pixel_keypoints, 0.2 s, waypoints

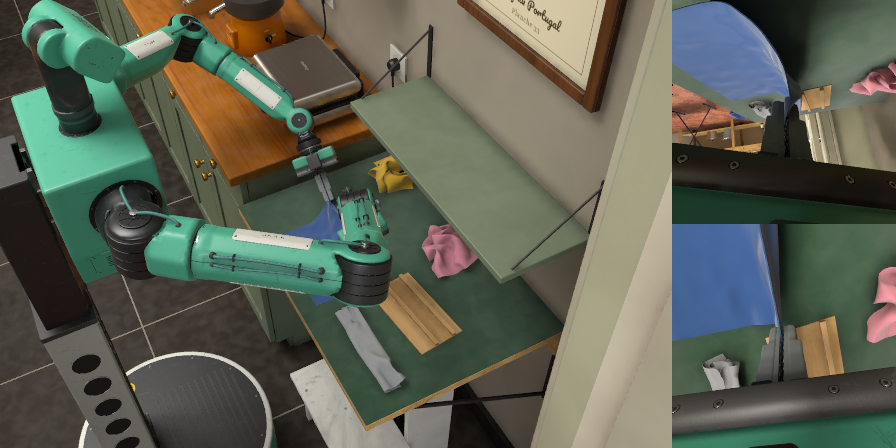R 78 69 1851, 16 51 84, 86 -48 13, 2. L -19 -72 1994, 35 93 2, 93 -35 -10, 2. Base. Camera 1504, -5 -69 -72

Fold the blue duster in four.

R516510497523547498528542497 L471396497489458498484462499
